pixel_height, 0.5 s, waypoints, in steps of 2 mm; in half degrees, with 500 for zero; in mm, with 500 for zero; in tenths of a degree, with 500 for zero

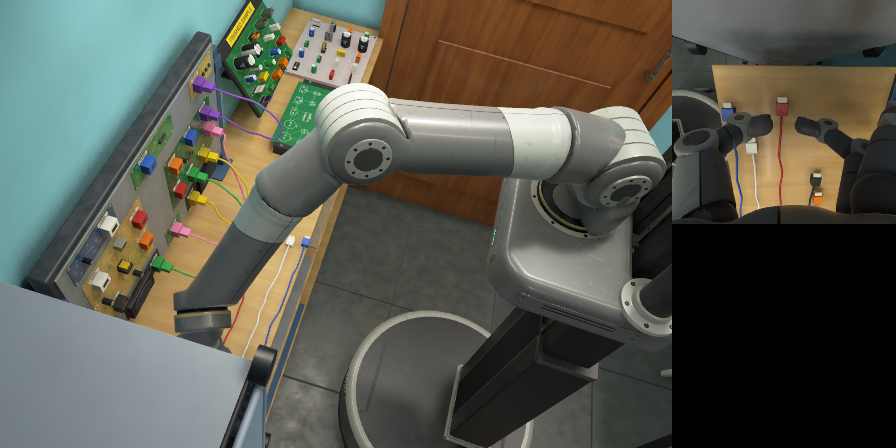R -141 1104 336, -8 99 -15, -95 -3 31, 25, tips 0 -25 158, 30 123 159, 0 23 160, -30 125 157. Base. Camera 1946, 10 83 56, 99 -11 0

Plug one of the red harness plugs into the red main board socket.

R201394400500500500501t500500500i500502498m500500500r500500500 B500500500
